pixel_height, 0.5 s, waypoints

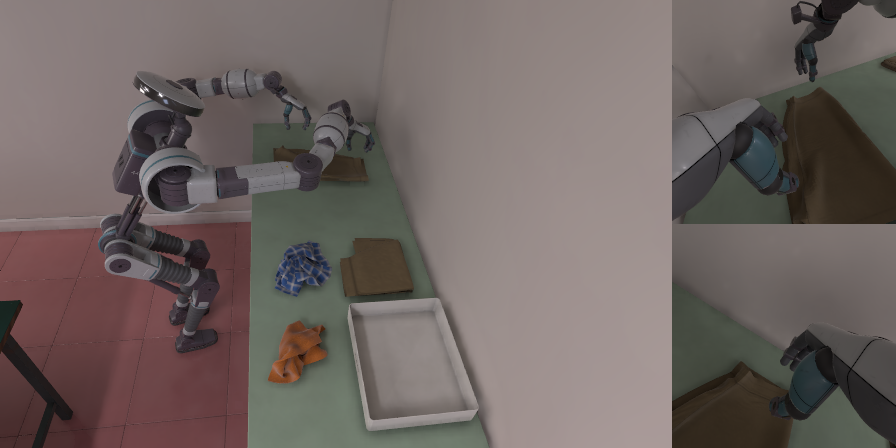R 186 1223 1853, -1 100 3, 99 0 15, 61, tips 22 17 153, 30 98 155, 6 99 155. L -130 1212 2002, 3 94 -33, -100 0 -10, 62, tips 21 -17 154, 30 -99 154, 6 -99 155. Base. Camera 1371, 4 69 73, 100 -6 0

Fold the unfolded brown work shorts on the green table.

R363159111517486503499t500501500i500499500m500499500 L333134134509513500498t500500500i500501500m500501500 B500500500
